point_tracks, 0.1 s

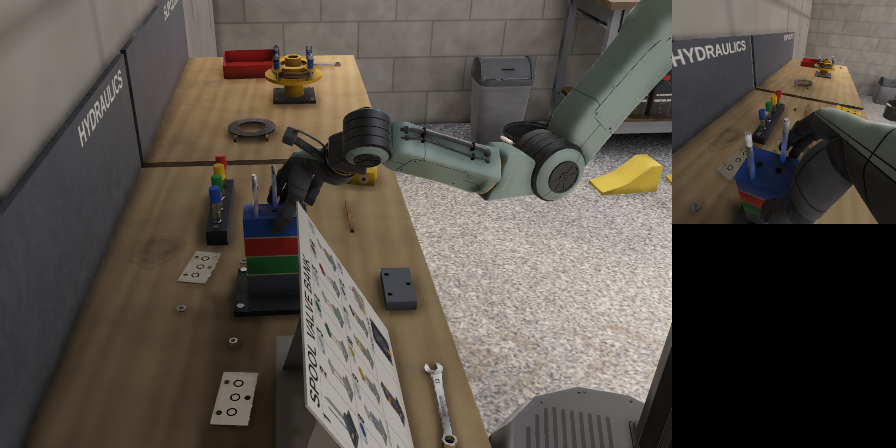R -100 -23 1146, -52 76 40, -8 -51 86, 72, tips 20 11 149, 30 103 150, 8 102 150, -13 50 73. Base. Camera 733, 1 -87 -50
0: (312.6, 155.4, 1.098)
1: (278.3, 223.2, 1.106)
2: (278.1, 197.5, 1.185)
3: (0.020, 0.011, 0.149)
4: (0.030, 0.103, 0.150)
5: (0.008, 0.102, 0.150)
6: (-0.013, 0.050, 0.073)
base: (0.000, 0.000, 0.000)

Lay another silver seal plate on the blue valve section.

0: (312.7, 155.4, 1.098)
1: (278.4, 222.8, 1.108)
2: (278.2, 197.9, 1.184)
3: (0.019, 0.012, 0.149)
4: (0.030, 0.100, 0.150)
5: (0.009, 0.100, 0.150)
6: (-0.013, 0.049, 0.078)
